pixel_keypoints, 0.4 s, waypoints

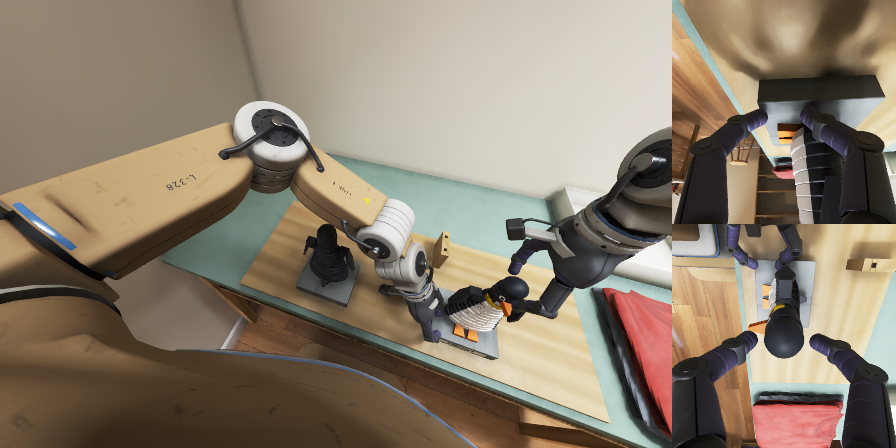R 298 101 366, 0 62 79, 35 -74 58, 49, tips 0 -33 146, 0 32 146. L 226 219 500, 50 67 55, 35 -74 58, 30, tips 0 24 146, 0 -23 147. Base. Head 20 52. Camera 1365, 0 -61 -79

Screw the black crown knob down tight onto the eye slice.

R743532498682618503677566495t500505500i500495500 L583605502600626505598664497t500502501i500500500 B500500500 E499500
